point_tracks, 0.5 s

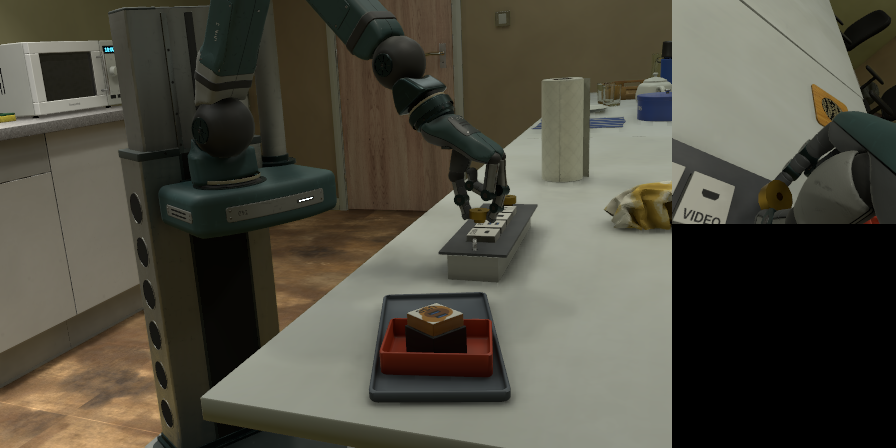R 198 -18 944, 8 97 25, 73 11 -68, 11, tips 15 30 124, 15 67 125, 6 45 63. Base. Camera 318, -8 -97 -24
0: (475.0, 123.8, 0.914)
1: (467.7, 209.0, 0.955)
2: (487.2, 211.3, 0.934)
3: (0.015, 0.030, 0.124)
4: (0.015, 0.067, 0.125)
5: (0.006, 0.045, 0.063)
base: (0.000, 0.000, 0.000)

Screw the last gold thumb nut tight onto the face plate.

0: (470.8, 125.6, 0.903)
1: (466.8, 212.1, 0.939)
2: (479.2, 213.8, 0.926)
3: (0.016, 0.040, 0.122)
4: (0.016, 0.058, 0.122)
